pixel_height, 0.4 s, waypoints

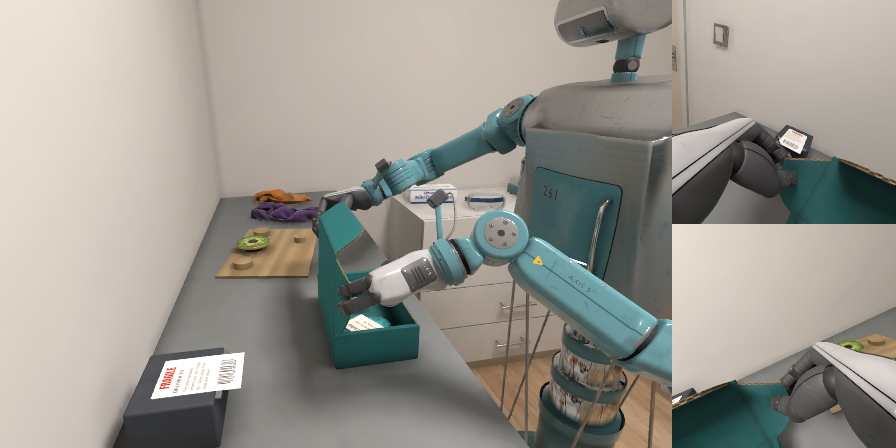R -39 282 798, -44 54 -72, -85 0 52, 0, tips 14 37 124, 19 49 125, 4 53 126. L 11 282 509, -66 54 53, 63 0 78, 0, tips 15 -39 123, 22 -50 125, 4 -56 125. Base. Camera 443, -1 32 95, 100 3 0

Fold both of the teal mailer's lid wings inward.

R329230161496533502500t503518493i500488495m500494497 L356287162503467504500t504483494i498511495m500508497
